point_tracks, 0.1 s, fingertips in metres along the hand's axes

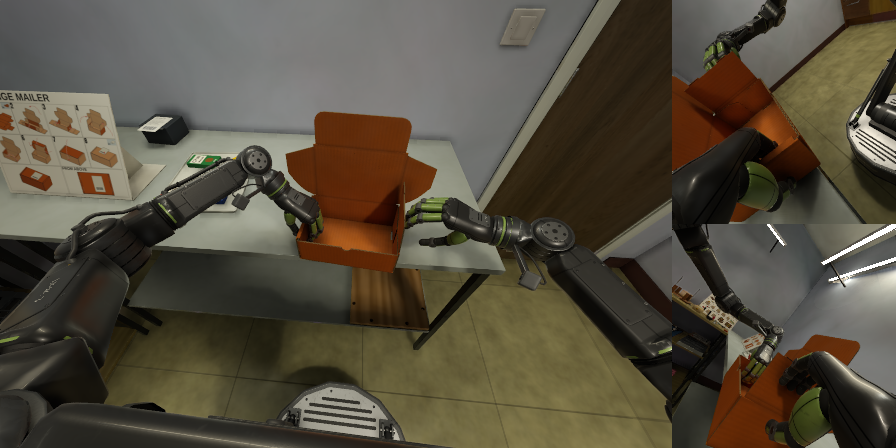R 179 19 530, -67 26 70, -64 -67 -37, 48, tips 15 16 125, 21 78 125, 4 78 125, -13 79 121, -28 81 109. L -82 34 634, 0 71 70, -97 -18 19, 5, tips 17 -39 123, 21 -59 125, 4 -59 125, -12 -58 121, -27 -56 109. Base. Head 6 49. Camera 1349, 0 -66 -75
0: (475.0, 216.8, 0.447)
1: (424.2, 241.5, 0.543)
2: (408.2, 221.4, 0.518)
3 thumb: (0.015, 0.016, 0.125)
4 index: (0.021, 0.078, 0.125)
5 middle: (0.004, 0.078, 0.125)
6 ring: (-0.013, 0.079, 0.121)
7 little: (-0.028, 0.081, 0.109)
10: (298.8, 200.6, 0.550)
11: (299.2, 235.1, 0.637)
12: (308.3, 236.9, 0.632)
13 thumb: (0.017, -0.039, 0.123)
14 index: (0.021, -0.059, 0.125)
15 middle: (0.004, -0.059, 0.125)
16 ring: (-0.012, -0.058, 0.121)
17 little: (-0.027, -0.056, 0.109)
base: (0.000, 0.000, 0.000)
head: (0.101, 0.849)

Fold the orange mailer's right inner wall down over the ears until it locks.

0: (461.6, 216.5, 0.454)
1: (416.2, 244.6, 0.551)
2: (396.1, 222.3, 0.522)
3 thumb: (0.015, 0.010, 0.125)
4 index: (0.021, 0.085, 0.125)
5 middle: (0.004, 0.084, 0.125)
6 ring: (-0.013, 0.084, 0.121)
7 little: (-0.027, 0.085, 0.109)
10: (298.7, 201.0, 0.551)
11: (300.1, 235.6, 0.637)
12: (307.3, 237.1, 0.633)
13 thumb: (0.018, -0.045, 0.121)
14 index: (0.021, -0.056, 0.124)
15 middle: (0.004, -0.057, 0.124)
16 ring: (-0.012, -0.057, 0.121)
